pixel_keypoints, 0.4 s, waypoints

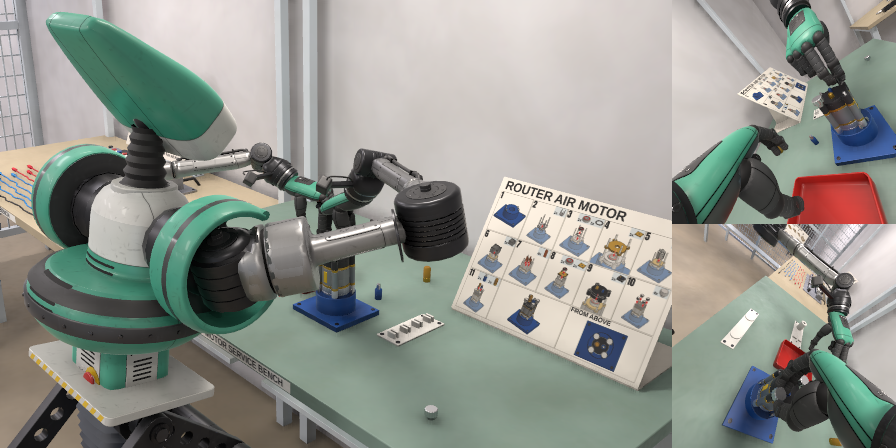R -1 51 1514, 0 94 33, -58 -27 77, 13, tips 13 32 123, 24 61 125, 7 61 124, -10 40 59, -21 41 53. L -25 15 1710, 31 93 21, -86 19 47, 68, tips 15 -5 125, 24 -88 125, 6 -88 125, -10 -40 66, -22 -39 60. Base. Camera 722, 1 -94 -34

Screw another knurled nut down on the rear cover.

R498451499497539502499534497t505516495i499493498m500494498r499501498l500501498 L471434500471515501506503499t500501500i500500500m500500500r500500500l500500500 B500500500
